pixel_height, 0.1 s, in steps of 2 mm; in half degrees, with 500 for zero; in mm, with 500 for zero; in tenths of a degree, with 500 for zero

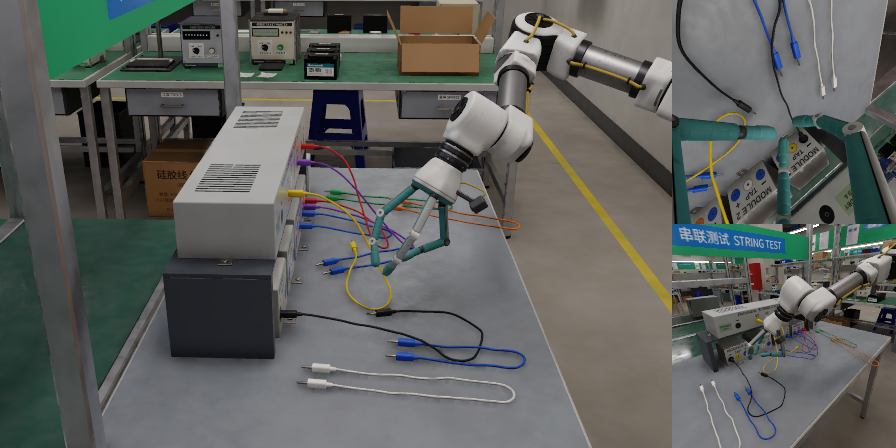R 87 567 1125, -51 82 -27, -73 -58 -37, 25, tips 0 -16 168, 17 10 199, -17 9 199. Base. Camera 1460, 0 40 92, 100 0 0

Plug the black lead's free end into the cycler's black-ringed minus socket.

R387273438500506500499t500500500i500500500m500500500 B500500500
